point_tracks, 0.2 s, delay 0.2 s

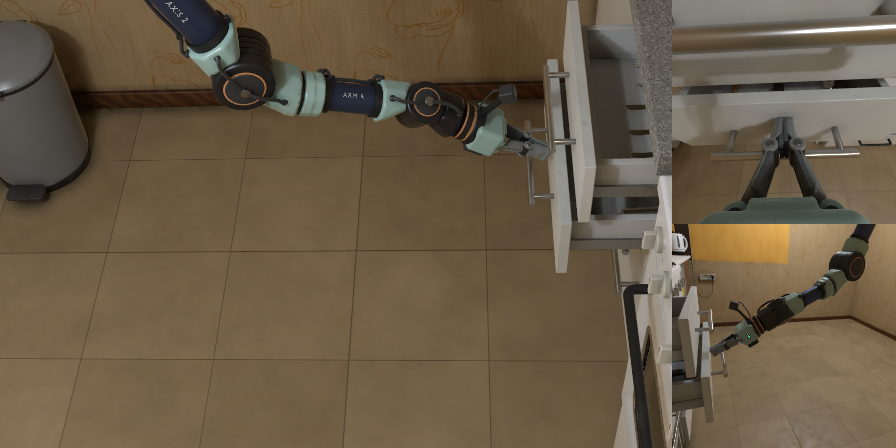R 349 -125 1898, 91 30 27, -7 77 -63, 0. Base. Camera 1472, -9 -63 -77
0: (478.5, 126.3, 1.865)
1: (540.6, 144.9, 1.904)
2: (541.1, 153.5, 1.892)
base: (0.000, 0.000, 0.000)

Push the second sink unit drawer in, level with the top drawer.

0: (493.1, 125.8, 1.863)
1: (554.8, 144.5, 1.902)
2: (555.5, 153.2, 1.889)
